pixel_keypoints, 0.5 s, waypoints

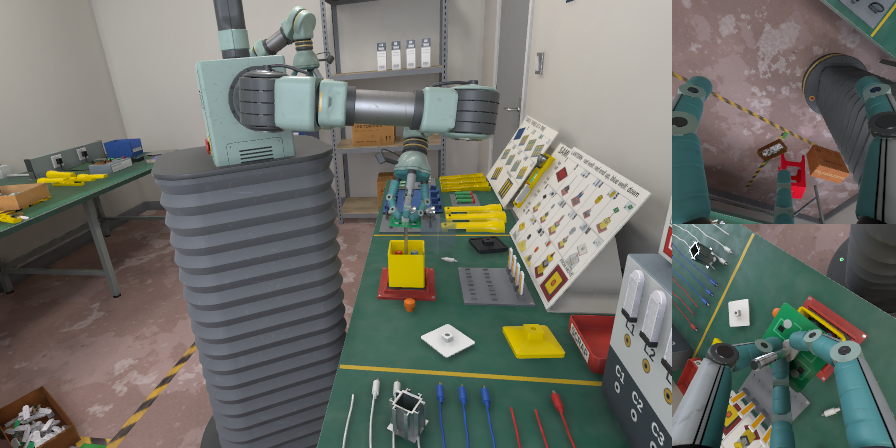R 165 -23 957, -17 97 -17, 13 20 97, 12, tips 0 -11 144, 15 6 146, -14 4 146. L -93 -448 1429, 8 93 37, 75 18 -63, 142, tips 0 82 147, 71 -41 147, -71 -41 147. Base. Camera 532, -8 -93 -37

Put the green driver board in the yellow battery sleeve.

R575449523569519530568521517t500501500i492498497m507500497 L469254500489308500457309500 B500500500
